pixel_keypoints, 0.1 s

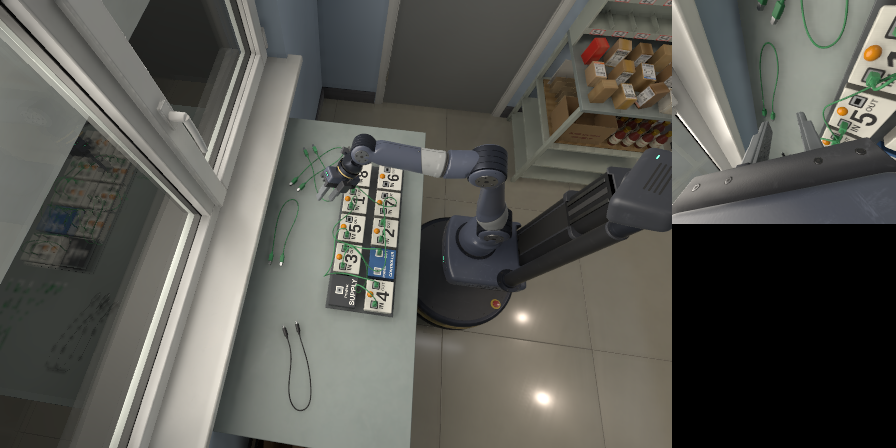R -33 -90 1094, -50 54 68, 81 1 59, 38. Base. Camera 1935, -1 -38 -93

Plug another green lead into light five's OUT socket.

R498431506473467502488473495 B500500500
